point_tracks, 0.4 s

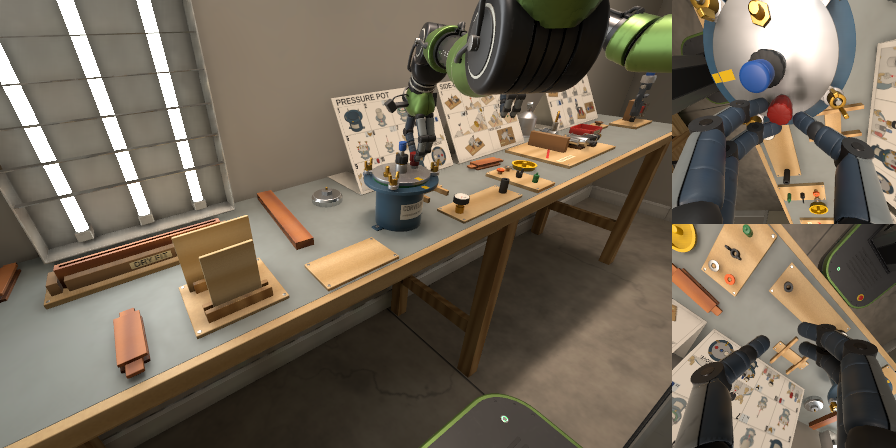R 452 -304 867, 3 86 50, -15 50 -85, 30, tips 0 -24 145, 12 23 147, -12 23 146. L 197 -176 798, 6 90 43, -26 -40 88, 18, tips 0 18 143, 12 -25 147, -12 -9 143. Base. Camera 428, -4 -87 -50
0: (516.5, 57.8, 0.806)
1: (502.7, 106.6, 0.888)
2: (508.3, 110.3, 0.845)
3: (0.000, -0.024, 0.145)
4: (0.012, 0.023, 0.147)
5: (-0.012, 0.023, 0.146)
10: (418.0, 98.6, 0.746)
11: (412.1, 149.3, 0.815)
12: (419.5, 152.5, 0.781)
13: (0.000, 0.018, 0.143)
14: (0.012, -0.025, 0.147)
15: (-0.012, -0.009, 0.143)
base: (0.000, 0.000, 0.000)

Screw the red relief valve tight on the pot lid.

0: (516.3, 57.5, 0.805)
1: (502.4, 106.3, 0.887)
2: (508.1, 110.1, 0.844)
3: (0.000, -0.024, 0.146)
5: (-0.012, 0.023, 0.147)
10: (412.8, 99.6, 0.738)
11: (403.4, 151.4, 0.804)
12: (422.9, 152.1, 0.781)
13: (0.000, 0.020, 0.145)
14: (0.012, -0.021, 0.147)
15: (-0.012, -0.023, 0.147)
base: (0.000, 0.000, 0.001)
